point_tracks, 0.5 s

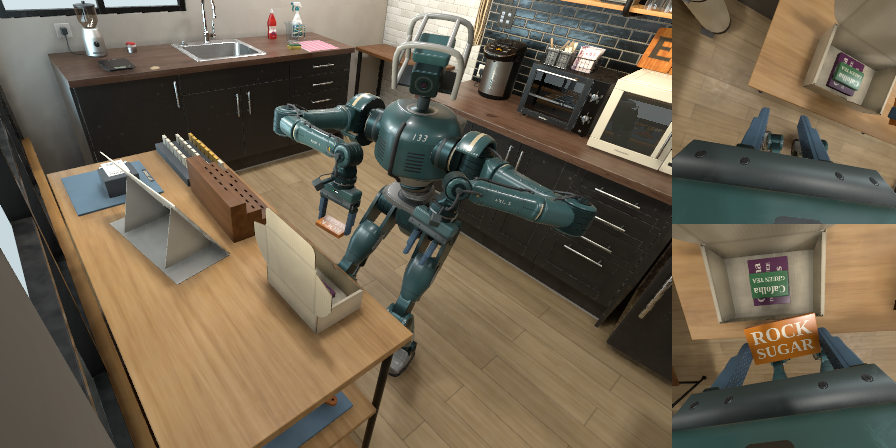R -4 -3 1127, -18 86 48, -74 -44 51, 89. L 208 81 1029, -40 83 39, -72 -55 42, 40. Base. Camera 875, 7 -80 -60
0: (341.4, 184.2, 1.069)
1: (348.0, 230.5, 1.100)
2: (319.9, 213.9, 1.155)
10: (437.1, 215.7, 0.982)
11: (405.1, 247.4, 1.042)
12: (423.7, 260.7, 1.016)
base: (0.000, 0.000, 0.000)

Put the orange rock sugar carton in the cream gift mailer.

0: (341.3, 184.3, 1.069)
1: (347.2, 230.1, 1.101)
2: (320.5, 214.4, 1.153)
10: (437.0, 215.6, 0.982)
11: (405.0, 247.3, 1.042)
12: (423.6, 260.6, 1.016)
base: (0.036, 0.053, -0.090)
